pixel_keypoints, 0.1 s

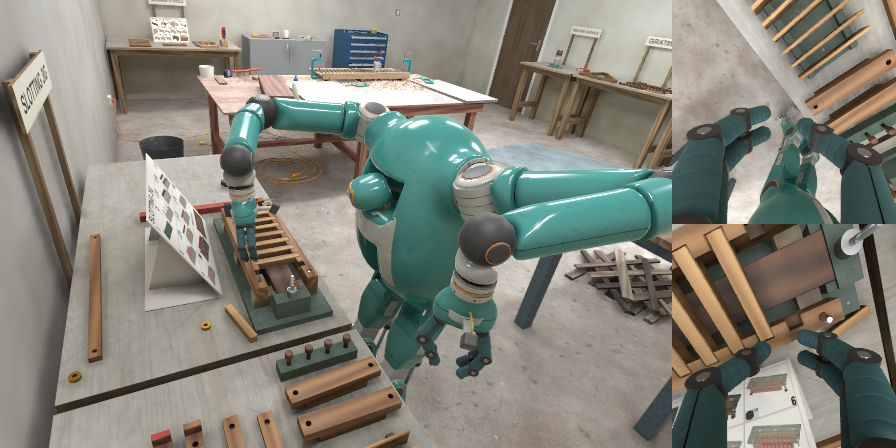R -210 68 1004, 3 89 46, 8 46 -88, 25, tips 0 -22 145, 12 21 147, -12 21 146. L 183 222 657, -7 86 51, -96 -20 19, 25, tips 0 22 146, 12 -21 147, -12 -21 146. Base. Camera 721, 8 -86 -51

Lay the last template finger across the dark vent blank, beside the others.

R402478480412536483407552483t500501500i500500500m500500500 L628619500599697499624707500t500500500i500500500m500500500 B500500500
